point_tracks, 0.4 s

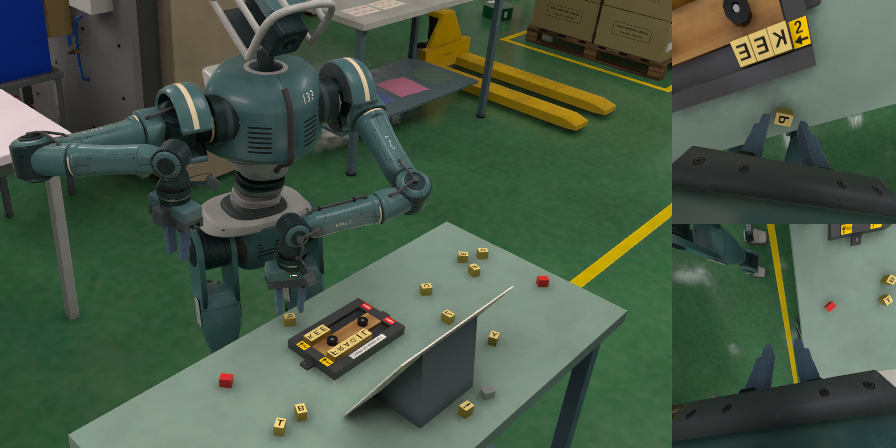R -321 53 1613, -5 85 52, 76 37 -53, 28. L -106 191 1817, -6 85 52, -96 9 -26, 39. Base. Camera 1163, 6 -85 -52
0: (173.6, 198.1, 1.550)
1: (169.3, 244.7, 1.626)
2: (184.9, 253.9, 1.600)
10: (290.5, 263.2, 1.755)
11: (276.3, 308.0, 1.810)
12: (301.3, 305.0, 1.825)
base: (0.000, 0.000, 0.000)

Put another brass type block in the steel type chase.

0: (173.7, 198.2, 1.550)
1: (169.3, 244.8, 1.625)
2: (184.9, 254.0, 1.600)
10: (290.0, 271.3, 1.768)
11: (280.6, 315.0, 1.826)
12: (296.1, 313.1, 1.835)
